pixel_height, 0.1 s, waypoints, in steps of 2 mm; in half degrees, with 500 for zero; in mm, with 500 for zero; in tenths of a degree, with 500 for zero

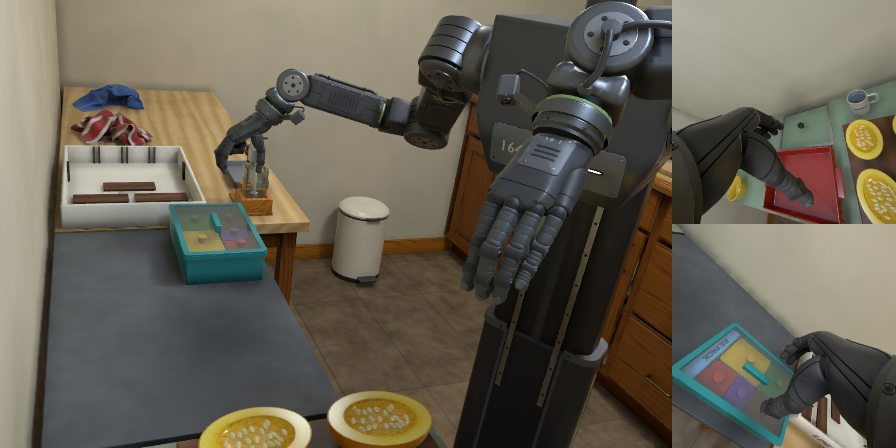R -145 447 1262, -1 100 0, -94 -1 -35, 60, tips 13 3 105, 20 76 105, 6 76 105, -8 34 55, -18 33 50. L 172 235 492, 0 100 0, 62 0 79, 81, tips 13 10 103, 18 -89 104, 3 -90 105, -11 -90 102, -24 -88 86. Base. Camera 1511, 5 40 92, 99 -12 0

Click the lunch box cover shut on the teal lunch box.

done
